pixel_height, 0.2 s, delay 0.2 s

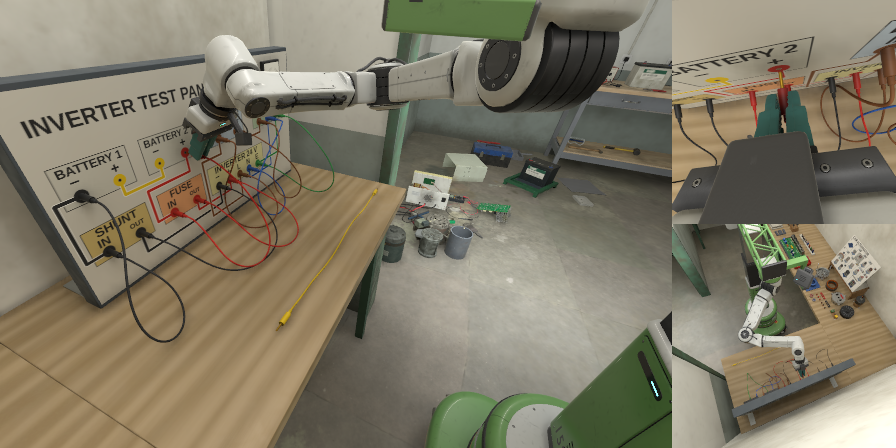R -296 271 652, -52 82 23, 40 0 91, 10. Base. Camera 518, 3 57 82, 100 -5 0

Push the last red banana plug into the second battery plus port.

R192149247500500500490 B500500500
